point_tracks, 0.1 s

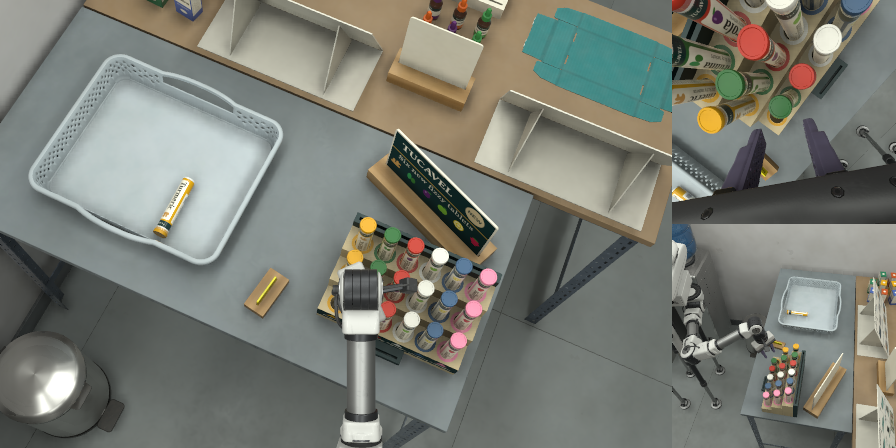R 49 144 1464, 4 17 98, 40 90 -17, 41. Base. Camera 2494, 7 -37 -93
0: (360.4, 293.9, 1.346)
1: (354.4, 284.2, 1.469)
2: (367.3, 313.8, 1.458)
base: (0.000, 0.000, 0.000)

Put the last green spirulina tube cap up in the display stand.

0: (367.1, 280.6, 1.351)
1: (359.8, 278.7, 1.475)
2: (368.6, 309.2, 1.458)
